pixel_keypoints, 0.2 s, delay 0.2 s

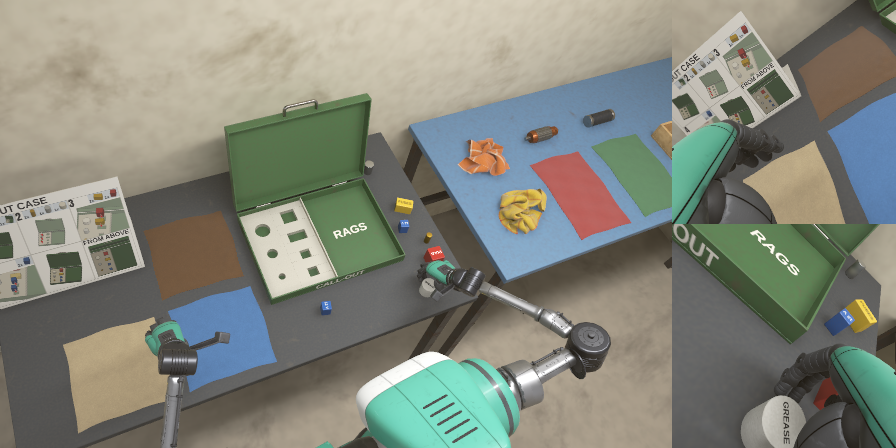R 286 191 1831, -12 54 83, -49 -76 42, 52, tips 15 13 124, 24 79 125, 7 81 125, -10 40 66, -21 39 60. L -369 291 1382, -11 53 84, 48 77 -43, 96, tips 15 12 123, 21 -106 124, 4 -106 125, -13 -107 122, -28 -104 102. Base. Camera 1637, 12 -54 -83

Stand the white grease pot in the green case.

R601563500597602502586580498t500506500i500492500m500492500r500500500l501500500
